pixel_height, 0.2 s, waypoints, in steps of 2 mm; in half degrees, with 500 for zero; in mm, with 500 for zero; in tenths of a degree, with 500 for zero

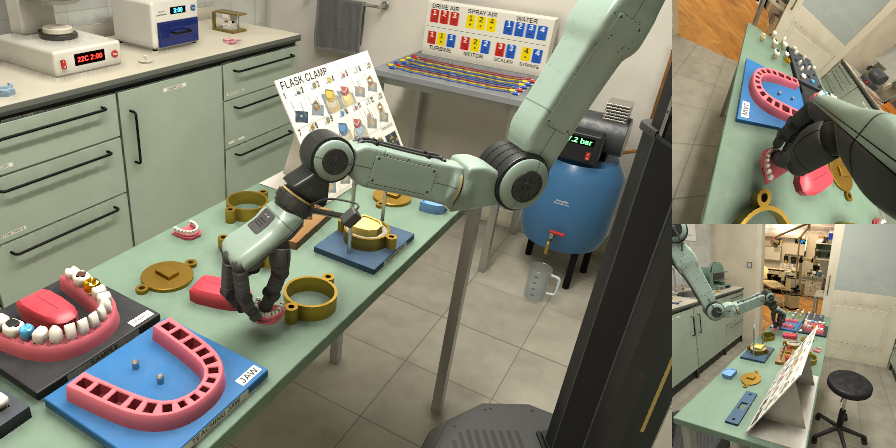R -90 580 780, -1 100 0, -86 0 -51, 4, tips 19 43 149, 31 66 150, 8 65 150, -13 50 69. Base. Camera 1489, 3 48 88, 100 -6 0

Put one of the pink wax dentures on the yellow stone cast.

R256305454500439500496t502511497i499495498m499496498r500500500
